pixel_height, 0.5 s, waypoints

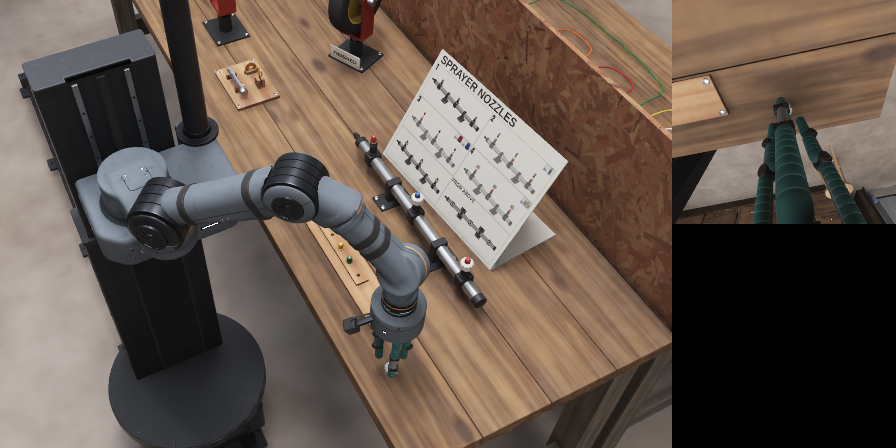R 112 1380 793, -1 100 0, 85 1 -52, 40. Base. Camera 1426, 0 77 64, 100 0 0

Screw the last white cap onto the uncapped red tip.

R391365021500500500500 B500500500
